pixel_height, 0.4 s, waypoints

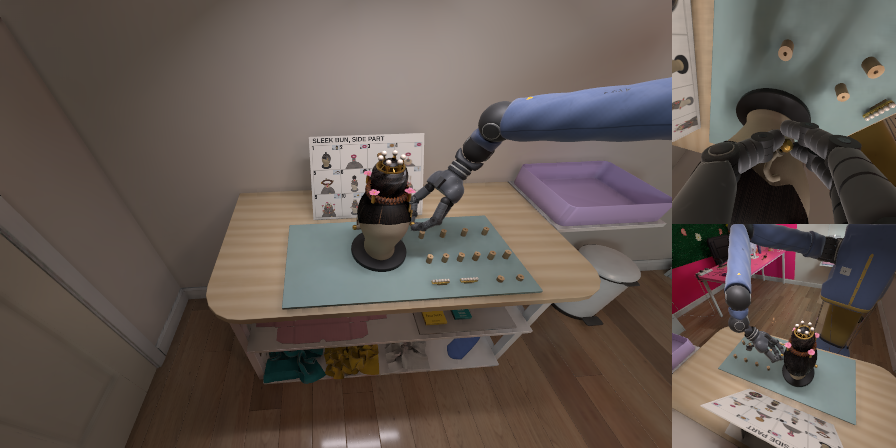R 239 535 615, -55 81 -21, 48 10 -87, 0, tips 0 -11 176, 15 5 176, -15 19 178. Base. Camera 657, 0 66 75, 100 0 0

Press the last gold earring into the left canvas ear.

R411221122500501500500t500506498i500499500m500489496 B500500500
